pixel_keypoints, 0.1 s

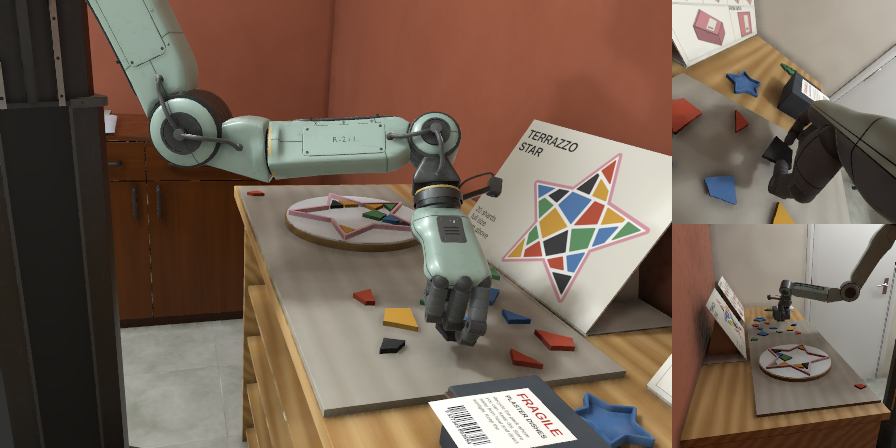R 155 145 714, -7 94 33, 13 34 -93, 17, tips 23 31 129, 23 81 131, 8 52 79, -13 49 71. Base. Camera 409, 7 -94 -34

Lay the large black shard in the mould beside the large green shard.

R617503539602618527608630547t500504499i500495498m500501497r500501497
